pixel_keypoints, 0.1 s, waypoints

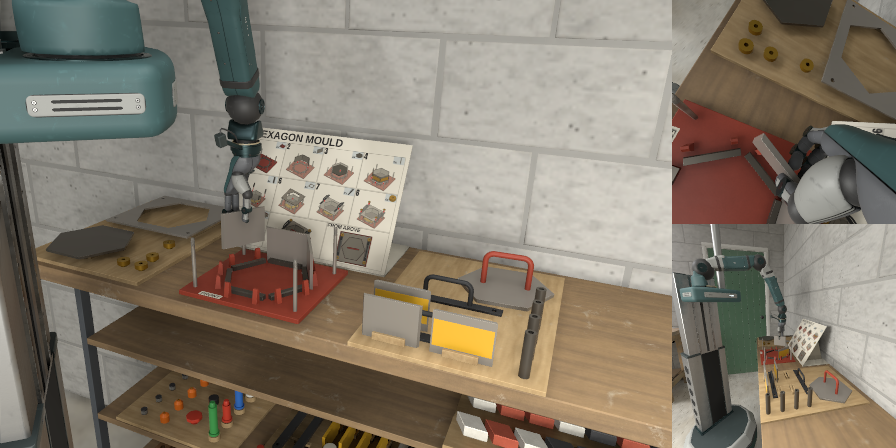R -180 -12 1240, 40 91 -12, -58 35 73, 0, tips 21 62 112, 24 76 97, 5 77 103. Base. Camera 553, 3 -94 -35

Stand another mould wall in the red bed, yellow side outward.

R396431502421504501414510505t502513489i500498500m500498500 B500500500
